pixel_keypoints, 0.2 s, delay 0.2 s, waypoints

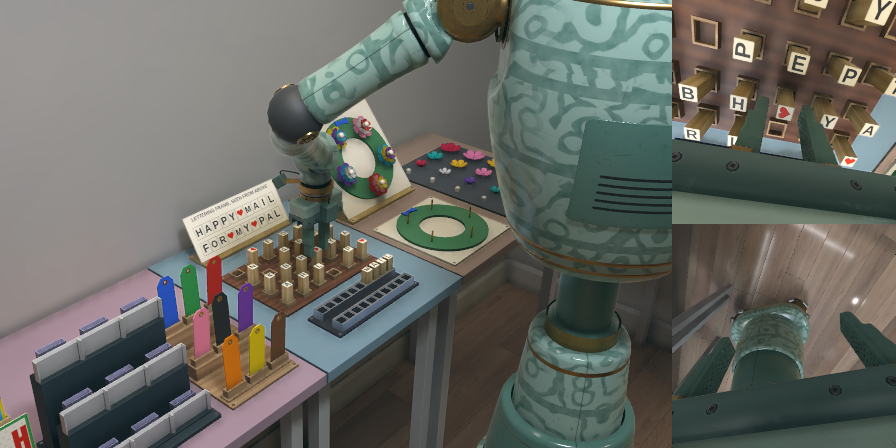R 626 -8 1749, -1 87 49, 99 6 -8, 110. L -41 48 1706, -1 88 48, 66 -36 66, 32. Base. Camera 924, 1 -87 -49

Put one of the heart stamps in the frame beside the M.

R804415500 L479465504488534504471548504 B500500500
